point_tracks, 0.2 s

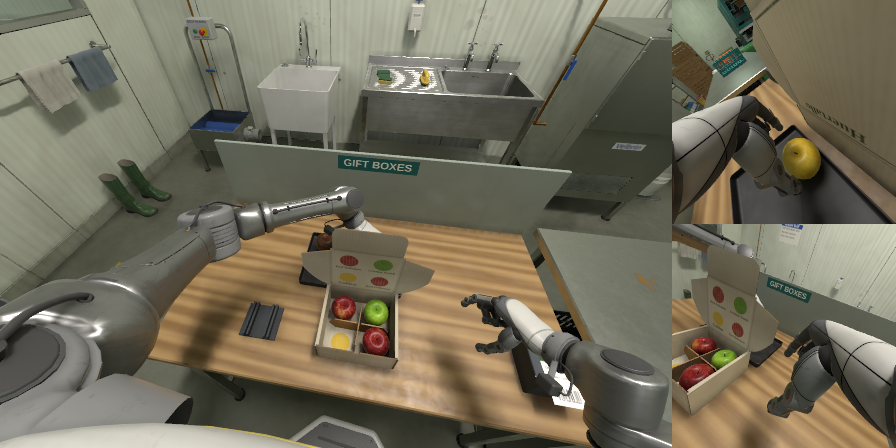R 304 223 572, -36 47 81, -7 -88 48, 50, tips 11 5 134, 16 97 135, 7 47 80, -11 43 71. L 109 127 804, 4 79 62, -91 -23 35, 59, tips 10 0 134, 16 -102 136, 7 -47 80, -11 -43 71. Camera 778, 0 -68 -73
0: (523.4, 313.6, 0.475)
1: (477.4, 340.8, 0.555)
2: (467.1, 307.1, 0.588)
3: (0.011, 0.005, 0.134)
4: (0.016, 0.097, 0.135)
5: (0.007, 0.047, 0.080)
6: (-0.011, 0.043, 0.071)
10: (371.8, 234.6, 0.730)
11: (358.0, 260.2, 0.818)
12: (382.1, 267.4, 0.791)
13: (0.010, 0.000, 0.134)
14: (0.016, -0.102, 0.136)
15: (0.007, -0.047, 0.080)
16: (-0.011, -0.043, 0.071)

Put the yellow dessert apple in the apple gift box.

0: (523.4, 313.5, 0.475)
1: (477.4, 340.8, 0.555)
2: (467.2, 307.1, 0.588)
3: (0.011, 0.006, 0.134)
6: (-0.011, 0.043, 0.072)
10: (371.3, 242.5, 0.748)
11: (357.9, 266.7, 0.836)
12: (381.4, 273.9, 0.808)
14: (0.016, -0.103, 0.136)
16: (-0.011, -0.044, 0.071)
